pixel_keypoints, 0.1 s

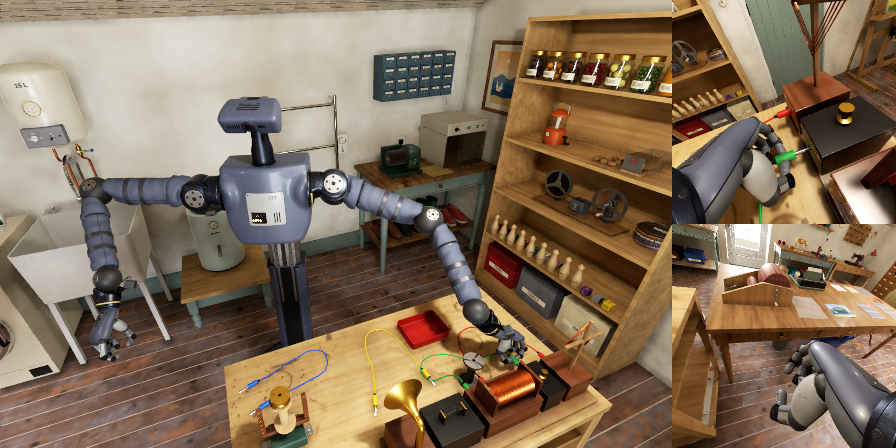R -614 374 991, 38 84 38, -24 49 -84, 14, tips 17 26 106, 18 67 108, 6 44 74, -10 40 66, -21 39 60. L 544 424 1044, 17 97 16, -93 21 -29, 2, tips 18 -34 106, 18 -57 108, 7 -45 63, -10 -43 56, -22 -42 51. Base. Camera 1798, -4 -86 -50

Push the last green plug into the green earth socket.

R263645500295681504284699496t500500500i500501499m500500500r500500501l500500500 L672650500673705502677703499t500494497i501506497m500500500r500500500l501501500
